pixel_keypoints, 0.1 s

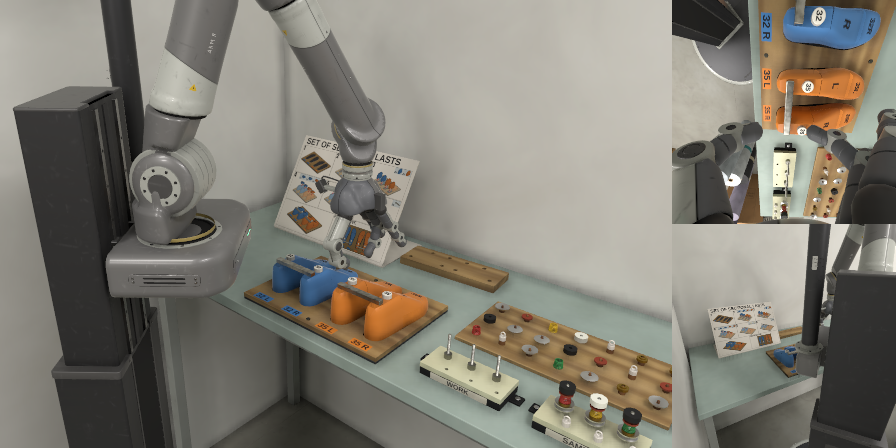R 42 69 1210, 0 93 38, 66 -29 69, 56, tips 0 -40 164, 30 120 160, 0 40 169, -30 117 164. Base. Camera 709, 1 -92 -38

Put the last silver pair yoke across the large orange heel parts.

R519452491505545490531526494t500498501i500504496m500501501r500505496
